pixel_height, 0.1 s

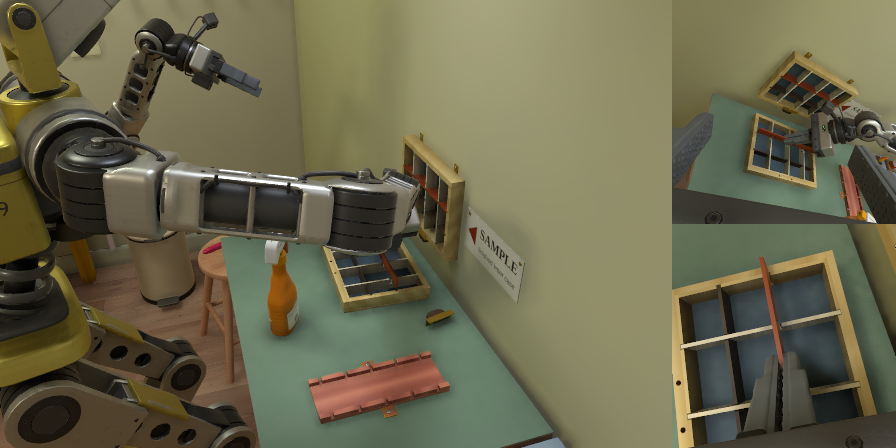R 67 616 910, -11 86 50, 98 0 22, 2. L -175 333 1071, 89 46 -10, 12 -41 -90, 110. Base. Camera 666, -2 52 85, 100 3 0

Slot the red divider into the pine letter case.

R378247048500500500498 B500500500
